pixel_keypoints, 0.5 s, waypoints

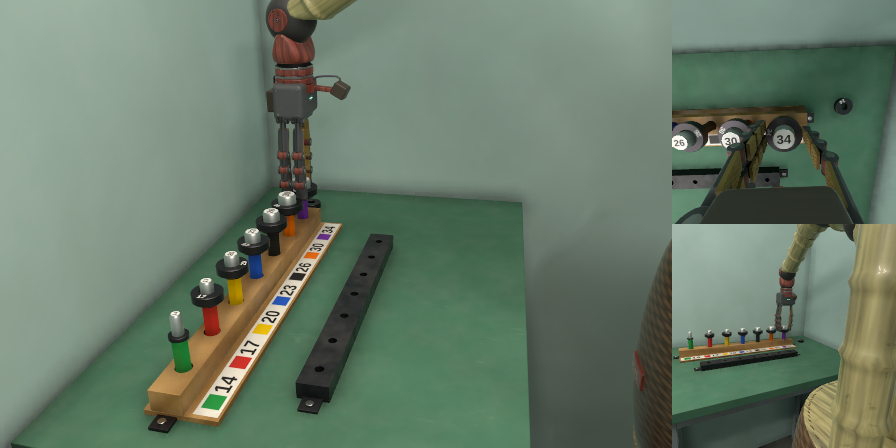R -63 -75 1088, 3 92 40, 25 -39 89, 57. Camera 1268, -3 -92 -40

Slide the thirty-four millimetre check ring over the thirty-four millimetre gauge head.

R460338500455450494471425506
